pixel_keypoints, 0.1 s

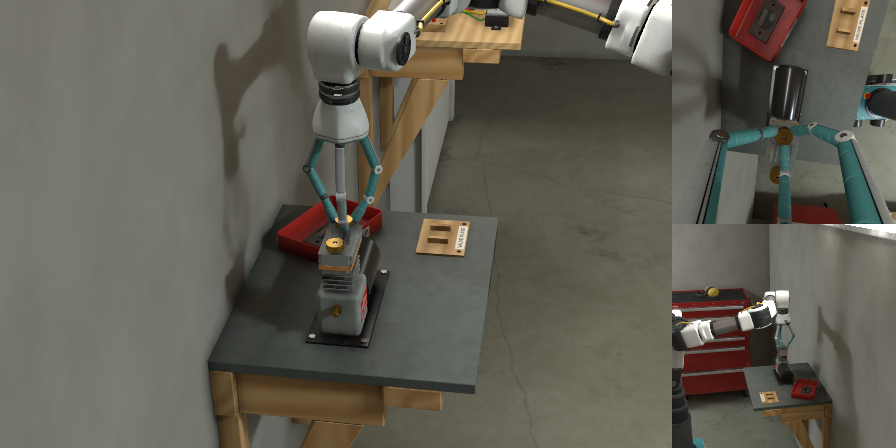R 12 -8 1725, 3 87 50, 84 25 -48, 21, tips 0 -17 199, 15 9 199, -14 10 199. Base. Camera 1832, -4 -87 -50

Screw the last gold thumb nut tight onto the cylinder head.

R503387500505485501509497499t500508497i490496497m507494497
